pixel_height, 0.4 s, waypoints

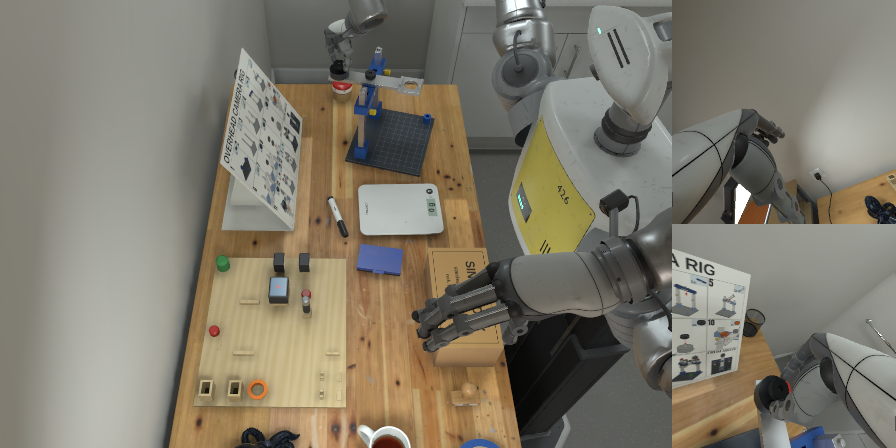R 7 979 1257, 5 100 -1, -59 4 81, 19, tips 14 26 134, 17 75 135, 7 47 81, -11 44 71. L 145 570 280, -48 87 -11, 86 49 15, 104, tips 9 10 133, 25 -112 135, 6 -113 135, -11 -113 131. Base. Camera 1229, 0 81 59, 100 0 0

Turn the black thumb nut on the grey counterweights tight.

R339061251498459502500t500500500i500500500m500500500r500500499 L469324659
